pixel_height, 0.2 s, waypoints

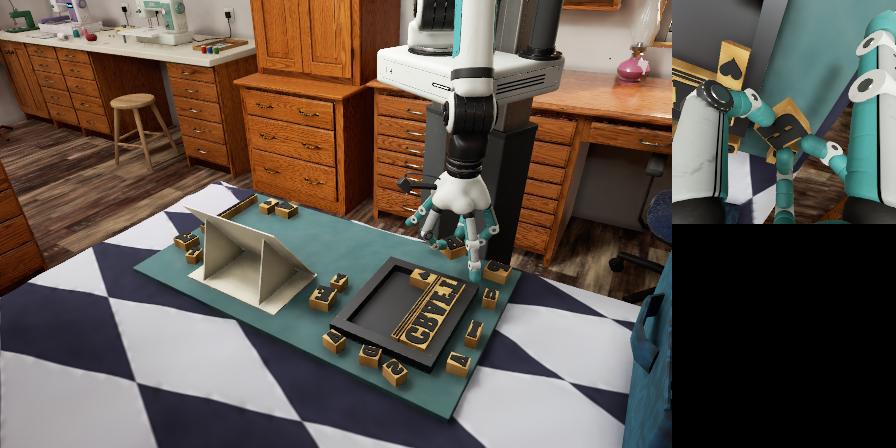R 205 491 726, 0 100 0, 91 0 41, 36, tips 0 -27 133, 101 -32 139, 14 21 133, -14 21 133, -101 -33 139. Base. Camera 567, -2 52 86, 100 4 0

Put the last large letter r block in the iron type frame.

R448247075500546500486t500503498i506498495m500498499r501498499l500500500 B500500500
